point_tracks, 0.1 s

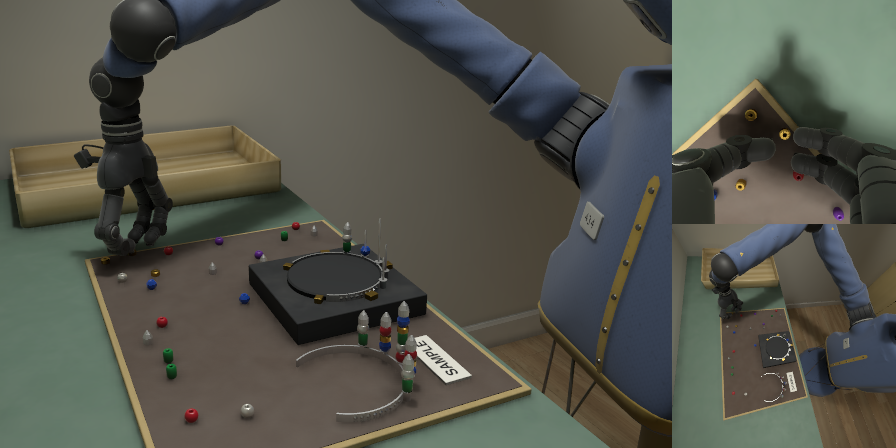R -321 36 1132, 0 93 37, 31 -35 88, 17, tips 0 -21 159, 15 19 161, -15 19 160. Base. Camera 1262, 0 -93 -37
0: (126.7, 173.9, 1.088)
1: (128.3, 249.9, 1.116)
2: (141.5, 241.1, 1.149)
3: (0.000, -0.021, 0.159)
4: (0.015, 0.019, 0.161)
5: (-0.015, 0.019, 0.160)
base: (0.000, 0.000, 0.000)

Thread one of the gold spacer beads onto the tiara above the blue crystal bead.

0: (127.5, 180.2, 1.093)
1: (130.4, 254.9, 1.123)
2: (140.9, 247.7, 1.150)
3: (0.000, -0.015, 0.159)
4: (0.015, 0.014, 0.161)
5: (-0.015, 0.015, 0.161)
